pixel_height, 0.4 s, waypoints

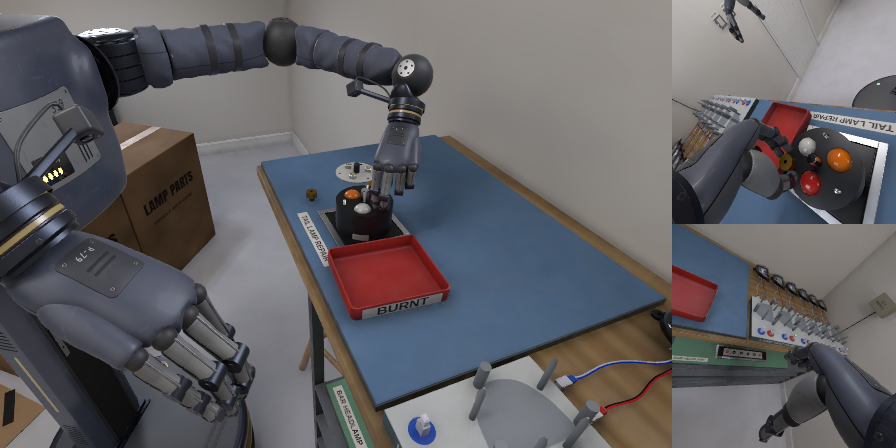R -132 289 195, 0 100 0, 98 0 -18, 96, tips 15 -12 123, 21 106 124, 4 106 125, -13 107 122, -28 104 102. L 93 392 622, 0 100 0, 29 0 96, 28, tips 15 -26 124, 24 -68 126, 7 -68 125, -10 -40 66, -21 -39 59. Base. Camera 497, 1 59 81, 100 -1 0

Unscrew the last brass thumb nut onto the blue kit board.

R175362208500500500500 L383197104500603500501t499499500i500500500r500500500l500500500
